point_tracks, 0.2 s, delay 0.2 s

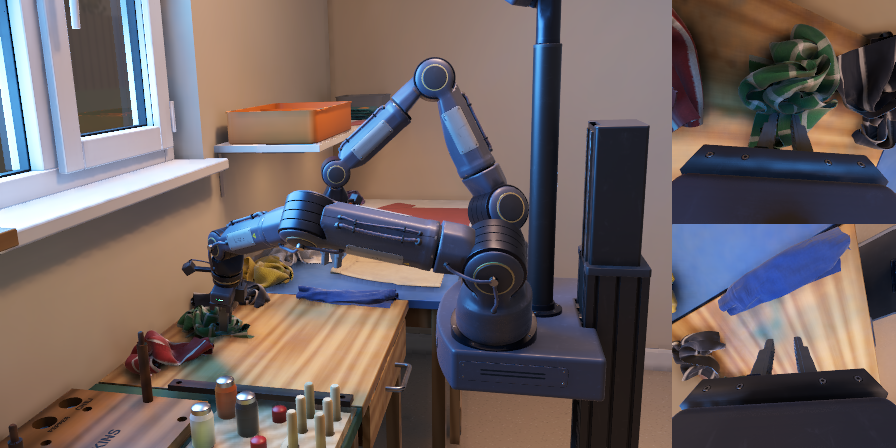R -11 92 1630, -4 97 25, 82 18 -54, 28. L -260 232 1558, -11 86 50, 12 -49 86, 19. Base. Camera 1353, -4 -97 -23
0: (332.6, 212.9, 1.600)
1: (322.6, 258.2, 1.643)
2: (338.5, 262.2, 1.617)
10: (225.9, 279.7, 1.499)
11: (226.8, 316.3, 1.575)
12: (222.3, 326.5, 1.542)
base: (0.000, 0.000, 0.000)

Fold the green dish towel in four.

0: (332.6, 212.8, 1.600)
1: (322.7, 258.2, 1.643)
2: (338.5, 262.2, 1.617)
10: (225.9, 280.1, 1.499)
11: (226.6, 317.2, 1.574)
12: (222.6, 326.2, 1.544)
